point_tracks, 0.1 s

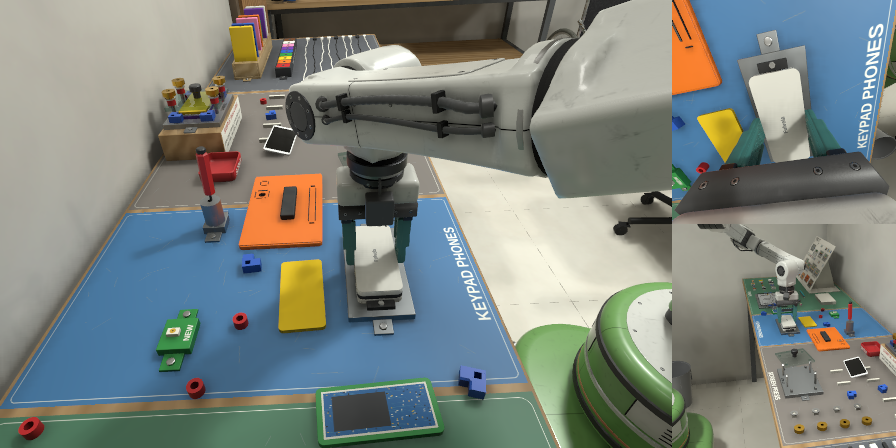R 53 37 556, 4 79 61, 100 -5 -1, 57. Base. Camera 1208, -4 -79 -61
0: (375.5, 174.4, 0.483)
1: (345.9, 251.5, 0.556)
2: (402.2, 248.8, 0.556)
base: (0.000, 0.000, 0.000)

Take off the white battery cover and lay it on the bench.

0: (375.7, 167.3, 0.477)
1: (349.3, 246.0, 0.550)
2: (398.9, 243.6, 0.550)
